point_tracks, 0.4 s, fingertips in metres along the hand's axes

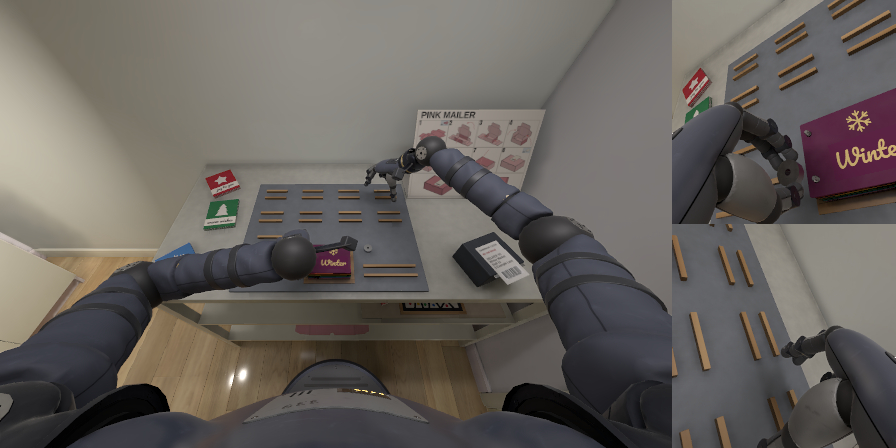R 150 -115 755, -1 61 79, -70 -57 42, 96, tips 15 -9 124, 24 102 126, 6 102 125, -10 40 66, -21 39 59. L -80 91 586, 0 61 79, 26 76 -59, 19, tips 15 -30 124, 23 -64 126, 6 -64 125, -10 -42 56, -22 -42 51. Base. Head 0 52. Camera 615, 0 -61 -79
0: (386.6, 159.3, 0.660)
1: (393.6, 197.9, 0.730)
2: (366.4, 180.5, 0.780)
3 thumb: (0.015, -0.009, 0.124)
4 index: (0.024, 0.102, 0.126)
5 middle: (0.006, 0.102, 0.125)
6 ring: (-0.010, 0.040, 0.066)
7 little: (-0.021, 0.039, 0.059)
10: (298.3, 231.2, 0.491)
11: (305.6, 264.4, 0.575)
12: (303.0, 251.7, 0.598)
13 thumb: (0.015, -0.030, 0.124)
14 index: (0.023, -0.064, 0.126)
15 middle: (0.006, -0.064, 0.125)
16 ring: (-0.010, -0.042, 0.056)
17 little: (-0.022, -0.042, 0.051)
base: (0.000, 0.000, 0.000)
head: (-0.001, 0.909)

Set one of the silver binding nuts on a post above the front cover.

0: (386.4, 159.1, 0.660)
1: (393.5, 197.8, 0.730)
2: (366.4, 180.5, 0.780)
3 thumb: (0.016, -0.009, 0.124)
10: (299.4, 231.5, 0.492)
11: (305.6, 262.4, 0.579)
12: (304.0, 254.8, 0.593)
13 thumb: (0.016, -0.040, 0.121)
14 index: (0.023, -0.059, 0.124)
15 middle: (0.007, -0.059, 0.123)
16 ring: (-0.011, -0.043, 0.056)
head: (-0.001, 0.907)
